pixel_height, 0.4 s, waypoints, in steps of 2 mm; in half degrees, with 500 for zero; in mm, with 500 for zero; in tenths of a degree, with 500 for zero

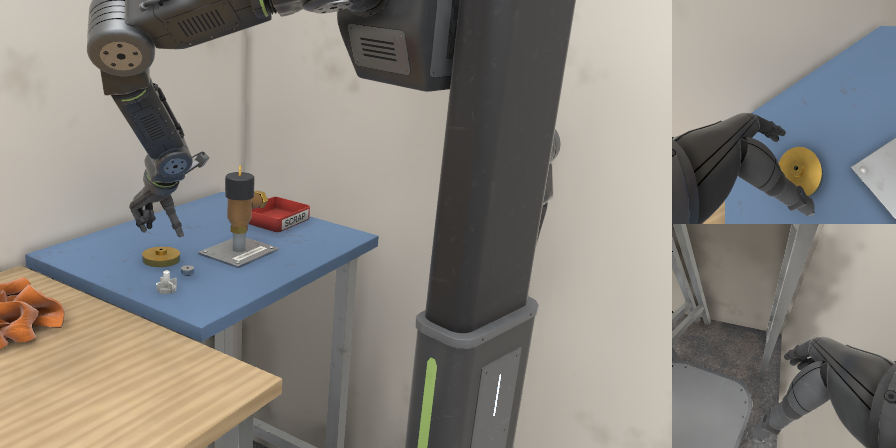R 289 767 1393, -21 93 -30, -57 13 81, 81, tips 13 -10 103, 18 89 104, 3 90 105, -11 90 102, -24 88 86. L -315 515 1347, 21 97 11, 82 -11 -56, 81, tips 13 9 104, 20 -87 105, 5 -87 105, -9 -34 52, -19 -34 46. Base. Camera 1402, 2 34 94, 100 -6 0

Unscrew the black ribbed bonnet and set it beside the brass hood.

R447344317500500500500 L168199473473608512500t500499500i500500500m500500500r500500503l501500502 B500500500
